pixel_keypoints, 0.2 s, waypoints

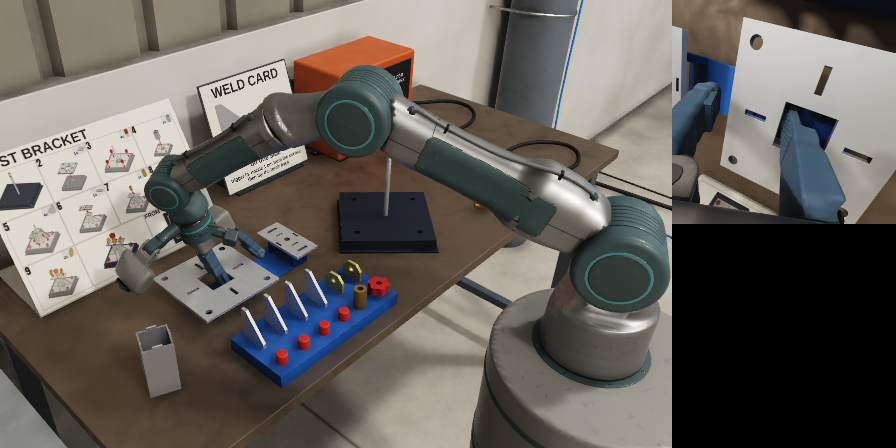R -208 111 1268, 28 73 63, -66 62 -42, 72. Base. Camera 1640, 1 -83 -55

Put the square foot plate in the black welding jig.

R364518510411561503378609504 B501499500
